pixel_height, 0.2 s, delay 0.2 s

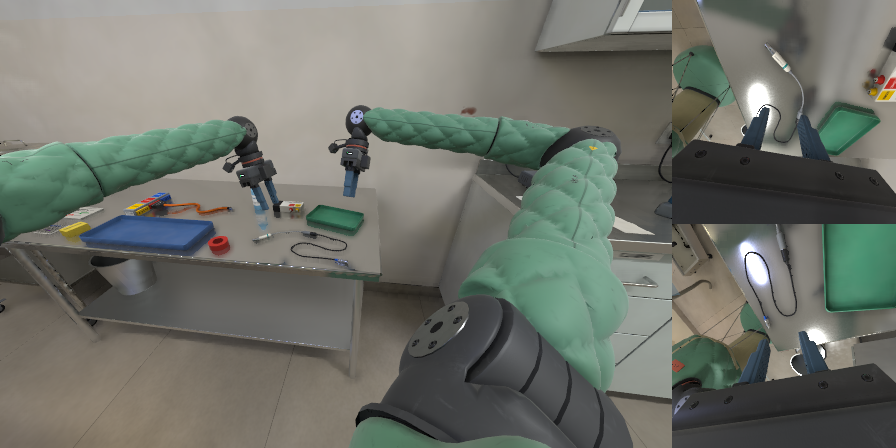R 42 267 637, -14 91 -39, 35 41 84, 41. L -206 300 636, 26 96 -11, 38 0 92, 41. Camera 429, 0 51 86, 100 0 0

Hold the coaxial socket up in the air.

R346201133492493504496 L295211086497492494497
